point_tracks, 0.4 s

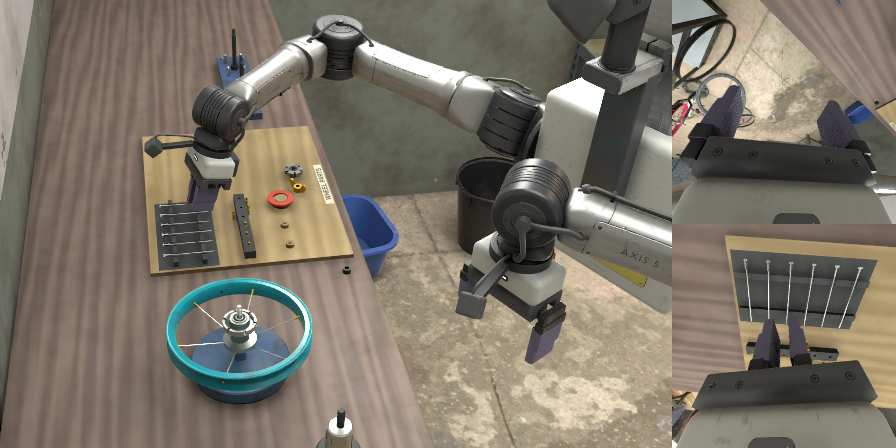R -238 -41 1530, -27 83 48, -43 -55 71, 15. L 198 116 1018, -5 80 60, -64 -48 60, 94. Base. Camera 1830, 5 -80 -60
0: (213.8, 139.6, 1.472)
1: (203.1, 204.8, 1.517)
2: (196.8, 194.3, 1.542)
10: (522.0, 241.3, 0.946)
11: (468.5, 296.2, 1.052)
12: (542.2, 349.6, 0.984)
base: (0.000, 0.000, 0.000)

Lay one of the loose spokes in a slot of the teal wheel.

0: (211.7, 131.8, 1.521)
1: (195.6, 192.9, 1.569)
2: (193.8, 182.2, 1.596)
10: (522.0, 241.4, 0.946)
11: (468.5, 296.4, 1.052)
12: (542.3, 349.7, 0.983)
